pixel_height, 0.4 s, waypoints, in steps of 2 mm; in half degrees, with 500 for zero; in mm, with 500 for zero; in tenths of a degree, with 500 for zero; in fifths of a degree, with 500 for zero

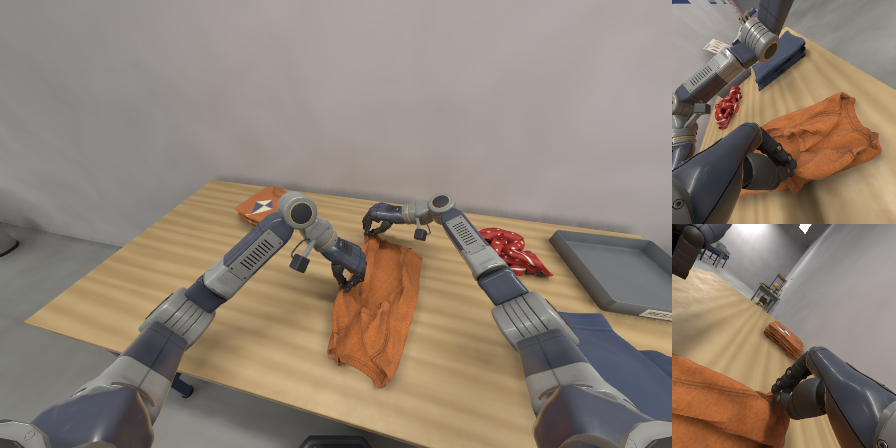R 103 492 542, -40 90 17, -83 -44 35, 0, tips 16 38 125, 24 47 125, 6 47 125, -10 43 56, -22 42 51. L 26 474 325, -4 100 0, -99 -4 12, 0, tips 15 -43 125, 25 -48 125, 6 -50 126, -10 -43 56, -22 -42 51. Base. Head 0 40. Camera 1386, 0 65 76, 100 0 0

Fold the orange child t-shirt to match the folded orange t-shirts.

R369230447502500506500t505542475i492482490m498481487r500500500l500500500 L350284459501500503501t506459475i491520489m498520488r500500500l500500501
